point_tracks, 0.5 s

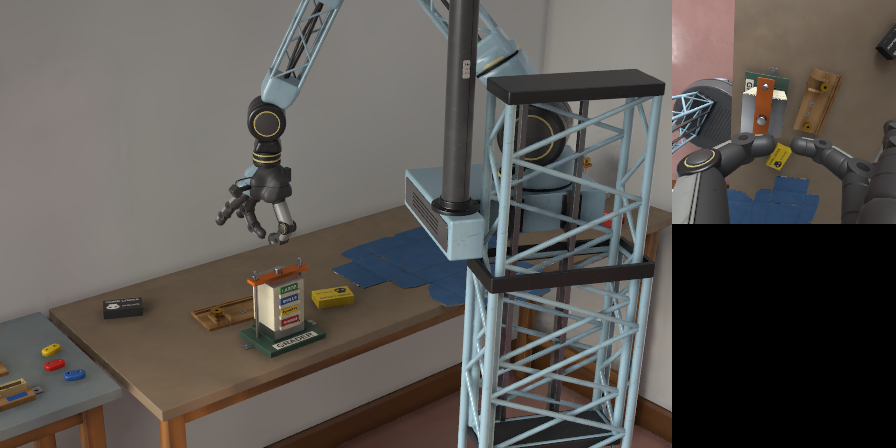R -152 32 2181, -3 91 40, -70 -31 65, 17, tips 0 -23 158, 30 124 157, 0 18 160, -30 125 157. Base. Camera 1078, 0 -93 -38
0: (265.8, 186.9, 2.133)
1: (271.5, 240.4, 2.169)
2: (260.4, 235.0, 2.193)
3: (0.000, -0.023, 0.158)
4: (0.030, 0.124, 0.157)
5: (0.000, 0.018, 0.160)
6: (-0.030, 0.125, 0.157)
base: (0.000, 0.000, 0.000)

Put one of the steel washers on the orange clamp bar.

0: (238.5, 212.7, 2.231)
1: (246.7, 262.9, 2.269)
2: (233.8, 259.9, 2.284)
3: (0.000, -0.020, 0.158)
4: (0.030, 0.125, 0.157)
6: (-0.030, 0.125, 0.158)
